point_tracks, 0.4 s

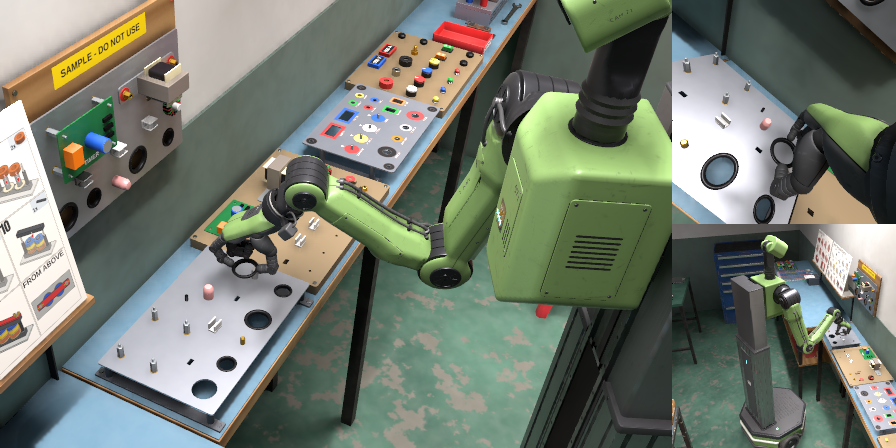R -153 80 1389, -1 79 61, -96 -19 22, 24, tips 16 20 106, 16 76 108, 7 43 70, -10 41 62. Base. Camera 1011, 8 -77 -63
0: (241.8, 213.9, 1.315)
1: (257.9, 272.3, 1.384)
2: (233.8, 267.1, 1.394)
3: (0.016, 0.020, 0.106)
4: (0.016, 0.076, 0.108)
5: (0.007, 0.043, 0.070)
6: (-0.010, 0.041, 0.062)
base: (0.000, 0.000, 0.000)

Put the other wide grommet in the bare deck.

0: (241.5, 214.5, 1.314)
1: (257.4, 272.8, 1.383)
2: (233.7, 267.7, 1.393)
base: (0.000, 0.000, 0.140)
